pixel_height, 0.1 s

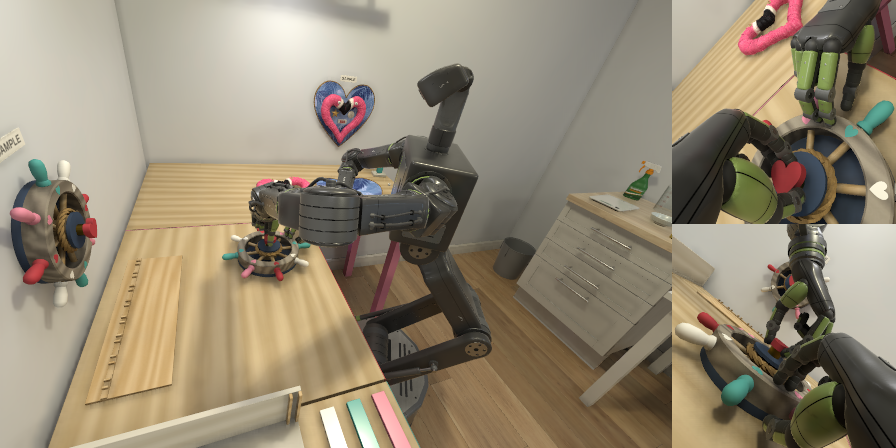R -54 572 821, -49 75 -45, -55 -67 -51, 32, tips 15 24 124, 23 70 125, 6 71 125, -10 41 66, -21 39 60. L -121 538 748, -1 100 1, 20 1 -98, 24, tips 16 -27 124, 23 -61 124, 6 -71 125, -10 -41 63, -21 -40 57. Base. Camera 609, 8 52 85, 99 -15 0

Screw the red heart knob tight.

R293239026502500497485t500500500i500499500m500487497l499500499 L268238071499538500485t502468487i499511495m500518493r500500498l500499499 B500500500
